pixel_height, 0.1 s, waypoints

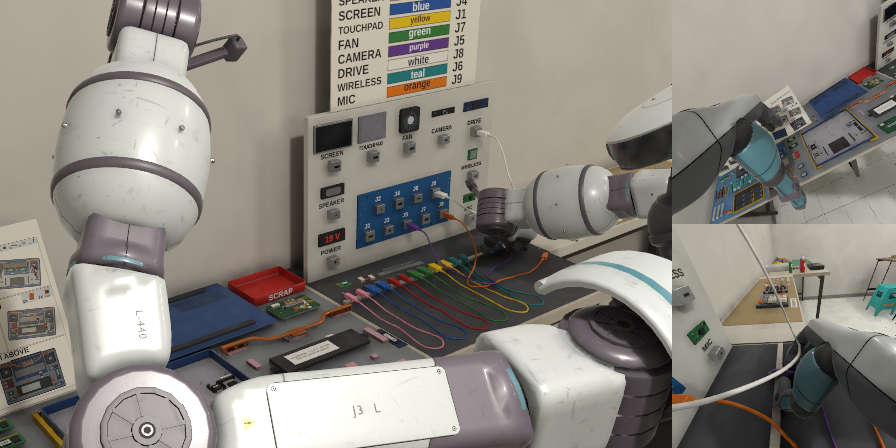R 391 880 2022, -21 82 54, 91 -3 41, 11, tips 24 36 134, 26 80 135, 8 54 89. L -241 405 1097, 0 100 0, 63 0 -78, 119, tips 21 14 152, 30 -130 154, 6 -130 154. Base. Camera 887, 1 38 93, 100 -1 0

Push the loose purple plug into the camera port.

R501247012498504502503t500499500i500501500m500500504 L132190482 B500500500
